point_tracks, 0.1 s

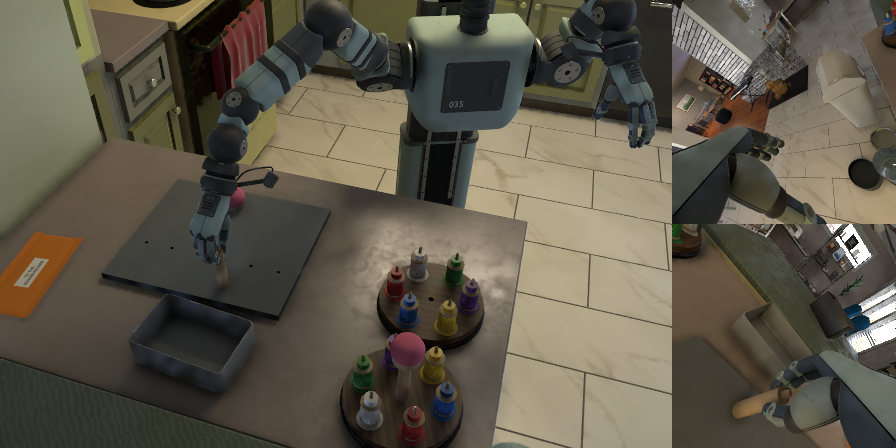R -216 54 1170, 0 75 66, -38 61 -70, 13, tips 13 26 104, 20 52 105, 5 51 105, -8 34 55. L 510 -174 1161, -1 75 66, -38 -61 70, 81, tips 13 10 103, 18 -89 104, 3 -89 105, -11 -90 102. Base. Camera 910, 0 -75 -66
0: (208.3, 201.9, 1.091)
1: (221.6, 247.1, 1.181)
2: (212.5, 258.6, 1.158)
3: (0.013, 0.026, 0.104)
4: (0.020, 0.052, 0.105)
5: (0.005, 0.051, 0.105)
6: (-0.008, 0.034, 0.055)
10: (636.7, 66.7, 1.082)
11: (597.4, 113.6, 1.196)
12: (635.5, 141.6, 1.126)
13: (0.013, 0.010, 0.103)
14: (0.018, -0.089, 0.104)
15: (0.003, -0.089, 0.105)
16: (-0.011, -0.090, 0.102)
base: (0.000, 0.000, 0.000)

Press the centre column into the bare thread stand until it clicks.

0: (207.9, 199.9, 1.087)
1: (219.5, 247.5, 1.173)
2: (214.0, 254.6, 1.159)
3: (0.014, 0.035, 0.102)
4: (0.019, 0.048, 0.104)
5: (0.005, 0.049, 0.104)
6: (-0.008, 0.034, 0.052)
10: (636.8, 66.6, 1.082)
11: (597.5, 113.5, 1.196)
12: (635.6, 141.5, 1.126)
